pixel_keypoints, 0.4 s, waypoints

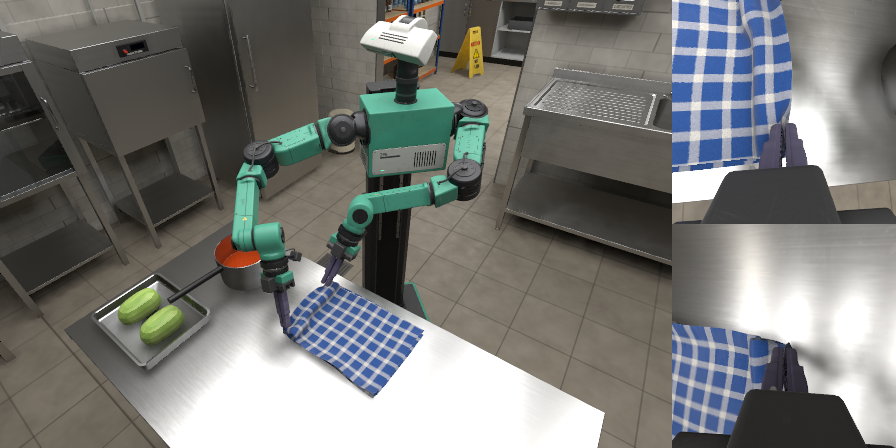R -130 252 977, 14 97 22, -77 -4 64, 2. L -26 162 1086, -40 84 36, -81 -51 29, 3. Camera 831, -4 -79 -61

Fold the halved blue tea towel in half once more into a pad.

R440584510448648517444646511 L505536512485583511489588514
